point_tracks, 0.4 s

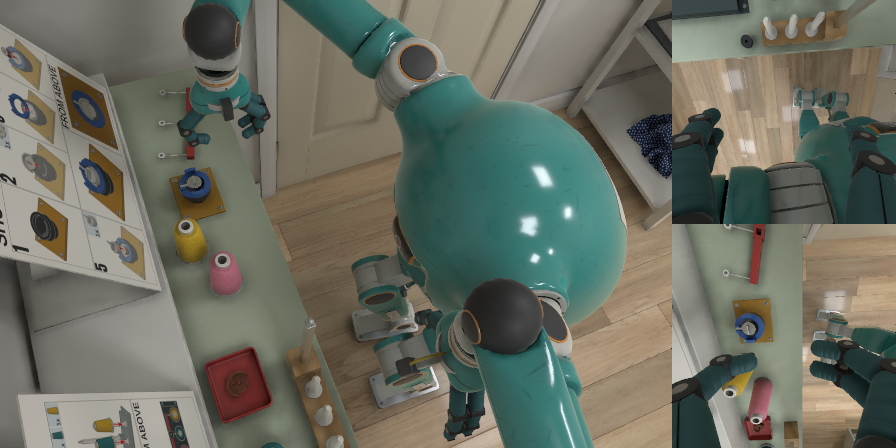R -182 -145 986, -9 45 89, 92 -30 24, 50, tips 0 -34 131, 12 33 131, -12 33 132. L 134 191 767, -9 44 89, -26 -87 41, 126, tips 0 75 145, 12 -74 147, -12 -74 147. Base. Camera 989, 9 -45 -89
0: (218.5, 87.9, 0.879)
1: (204.0, 140.6, 0.978)
2: (245.0, 129.6, 0.995)
3: (0.000, -0.034, 0.131)
4: (0.012, 0.033, 0.131)
5: (-0.012, 0.033, 0.132)
10: (466.0, 347.0, 0.660)
11: (421.2, 317.8, 0.797)
12: (458.6, 428.8, 0.737)
13: (0.000, 0.075, 0.145)
14: (0.012, -0.074, 0.147)
15: (-0.012, -0.074, 0.147)
base: (0.000, 0.000, 0.000)

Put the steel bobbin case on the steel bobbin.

0: (221.0, 86.5, 0.879)
1: (206.4, 139.4, 0.978)
2: (247.4, 128.4, 0.994)
3: (0.000, -0.035, 0.132)
4: (0.012, 0.033, 0.132)
10: (465.7, 347.0, 0.660)
11: (421.0, 317.9, 0.797)
12: (458.4, 428.9, 0.737)
